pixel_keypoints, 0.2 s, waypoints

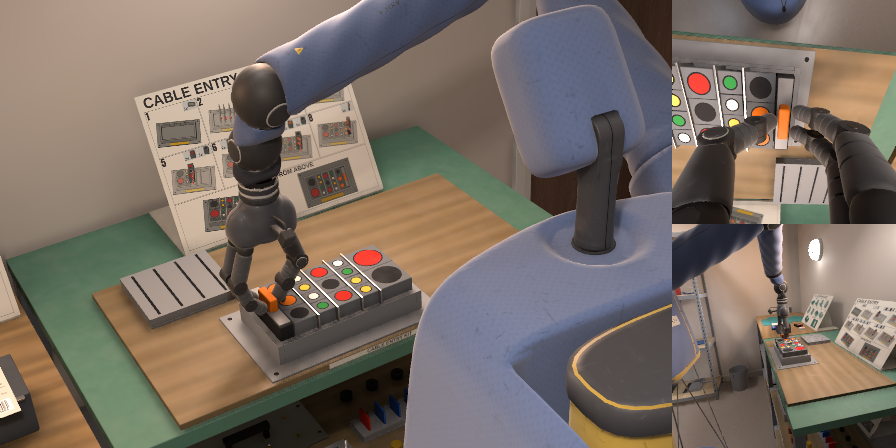R -107 109 1716, 3 85 53, -86 29 -42, 18, tips 0 -20 177, 15 20 178, -15 19 178. Camera 1972, -7 -85 -53

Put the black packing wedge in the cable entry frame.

R426506500442596500419610499t500497500i500502500m500502500
